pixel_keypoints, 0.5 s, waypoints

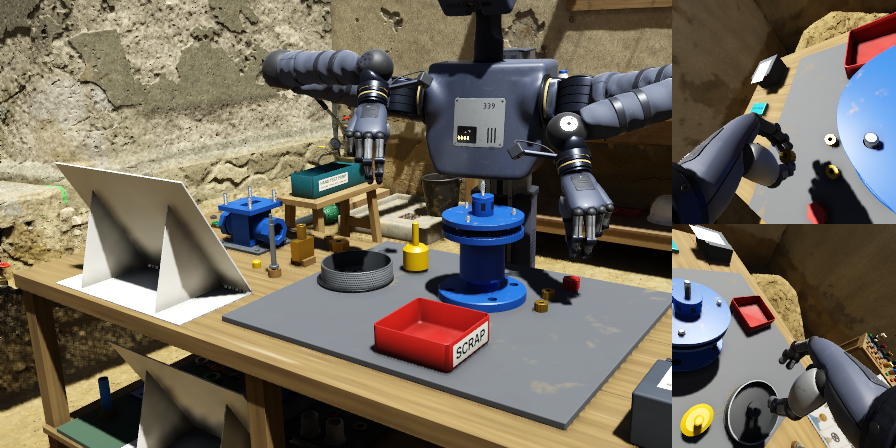R 81 -99 1409, 4 96 28, -21 28 -94, 52, tips 15 13 124, 24 80 125, 6 80 125, -10 40 66, -21 39 59. L 430 46 1296, 5 96 28, -7 -27 96, 15, tips 15 -31 124, 24 -60 124, 7 -62 125, -11 -43 56, -22 -42 51. Camera 536, -5 -96 -27

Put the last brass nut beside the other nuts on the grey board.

R600335462600425462601436463t500501500i500500500m500500500r500500500l500500500 L738508519734599512735605524t500486496i499505498m499509497r500500500l500500500
